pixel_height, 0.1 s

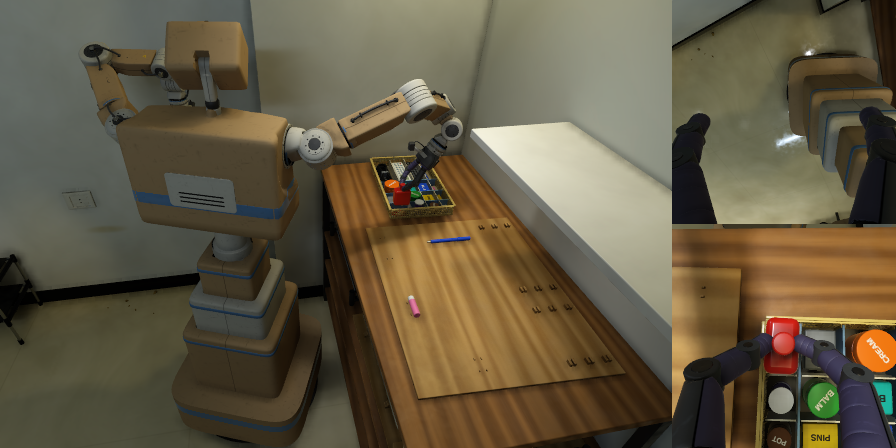R 234 761 1227, -56 83 -7, -12 0 99, 14, tips 0 -17 146, 0 14 147. L -530 717 1413, 0 100 0, 98 0 -20, 126, tips 0 75 146, 0 -74 147. Base. Camera 882, 1 60 80, 100 -1 0

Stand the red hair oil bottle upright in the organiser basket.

R403185117500500500486t500510496i500484494 L187145165 B500500500
